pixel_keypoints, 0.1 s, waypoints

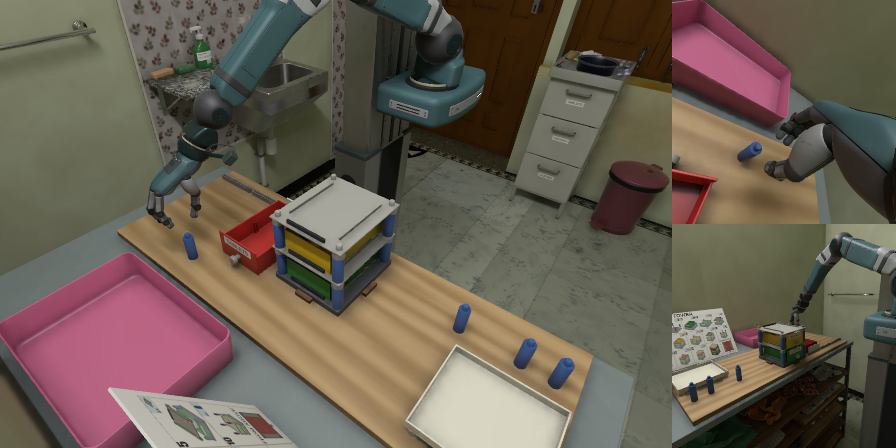R -329 -16 856, -2 78 63, -84 33 -43, 37, tips 15 20 124, 23 72 126, 6 72 125. Base. Camera 1486, 2 -78 -63

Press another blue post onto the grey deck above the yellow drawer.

R331414499357482498333494501t500502500i500499500m500499500 B500500500
